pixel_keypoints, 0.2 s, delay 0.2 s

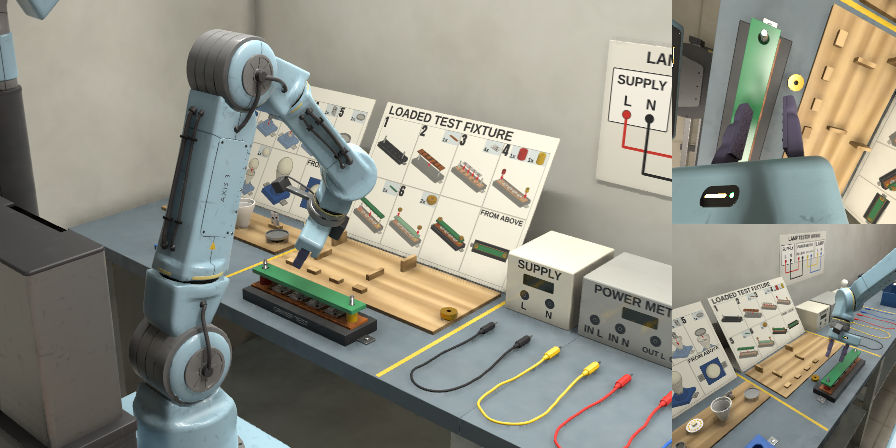R -53 40 1604, -38 65 66, 26 -60 75, 37. Camera 736, -1 -93 -37

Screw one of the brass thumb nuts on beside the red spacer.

R473443537470541523459517524
